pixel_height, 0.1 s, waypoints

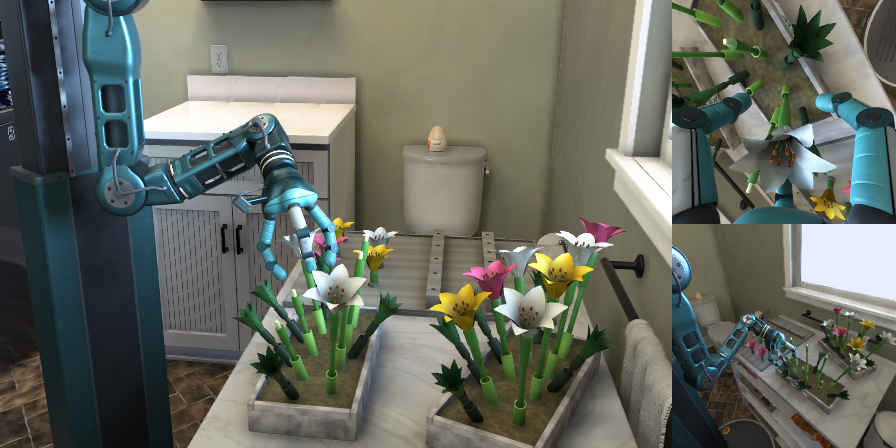R -52 441 1111, 26 91 -33, -16 37 91, 80, tips 0 -49 153, 42 24 153, -42 24 153. Base. Camera 585, 0 32 95, 100 0 0

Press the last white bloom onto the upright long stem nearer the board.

R299239181500500500503t500499500i502501500m498501500 B500500500
